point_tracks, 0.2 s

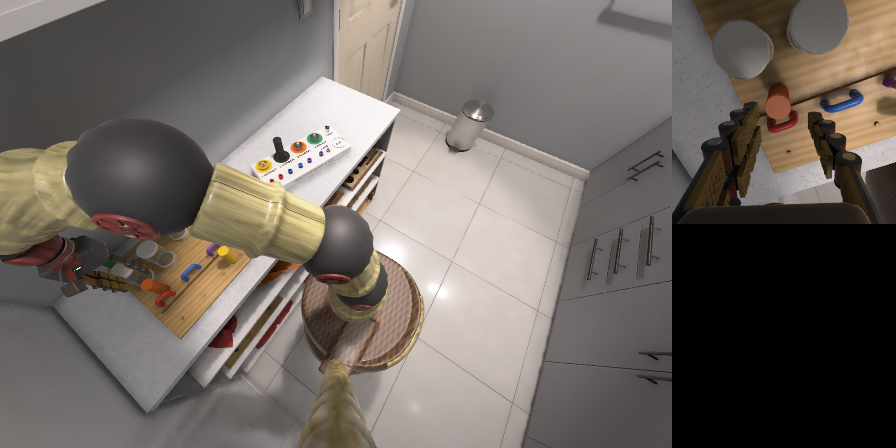R -556 142 632, 0 45 89, 79 -55 27, 48. Base. Camera 794, 1 -45 -89
0: (87.6, 262.3, 0.524)
1: (116.6, 283.3, 0.622)
2: (142.6, 267.9, 0.641)
base: (0.000, 0.000, 0.000)

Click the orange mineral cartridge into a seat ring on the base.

0: (93.4, 266.0, 0.539)
1: (120.3, 286.3, 0.636)
2: (145.8, 271.2, 0.655)
